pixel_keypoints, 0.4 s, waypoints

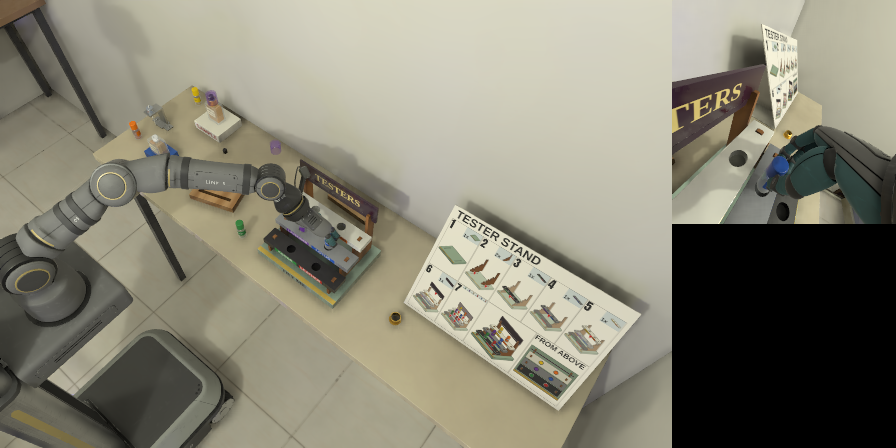R -21 27 1218, 18 34 92, 73 59 -36, 13, tips 12 27 105, 19 55 104, 3 50 100. Base. Camera 1171, 0 -56 -83

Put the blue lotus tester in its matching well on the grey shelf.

R480494509488515506493523510t501509498i500493498m500499500 B500501500
